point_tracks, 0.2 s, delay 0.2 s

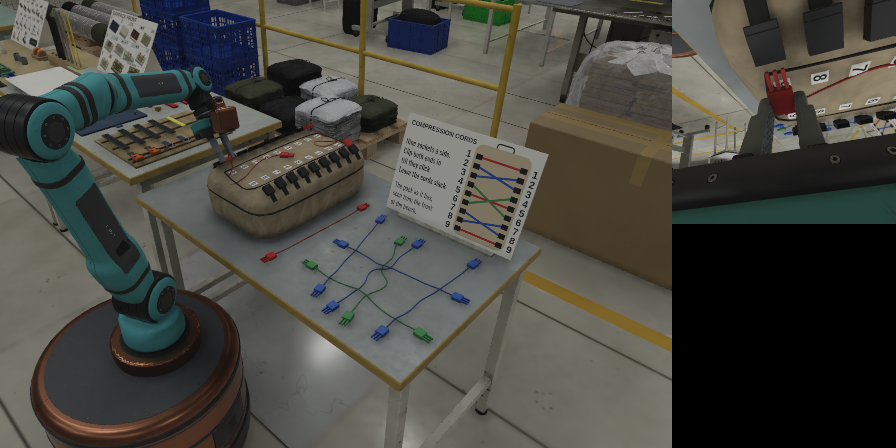R -322 -198 1519, 39 90 17, 69 -41 59, 22. Camera 884, 0 -83 -56
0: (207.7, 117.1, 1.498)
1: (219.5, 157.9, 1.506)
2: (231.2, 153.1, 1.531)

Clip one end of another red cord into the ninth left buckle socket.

0: (205.5, 118.8, 1.512)
1: (219.9, 158.1, 1.528)
2: (225.5, 155.9, 1.540)
